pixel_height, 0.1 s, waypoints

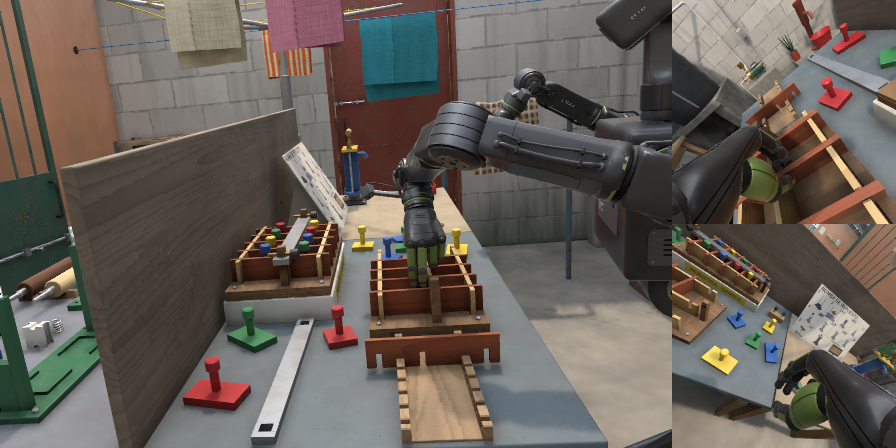R 388 222 1448, 0 100 0, -97 0 26, 15, tips 15 32 124, 24 62 126, 6 62 126, -10 40 66, -22 39 60. L 126 372 1009, 0 100 -6, 6 6 100, 4, tips 15 -37 124, 24 -55 125, 7 -56 125, -10 -42 56, -22 -42 51. Base. Camera 436, -2 24 97, 100 9 0

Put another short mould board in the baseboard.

R488161214500500500501t500500500i500500500m501500500r500500500l500500500 L417279063500500500507t500505500i500496500m500495500r500501500l501501501 B501500500
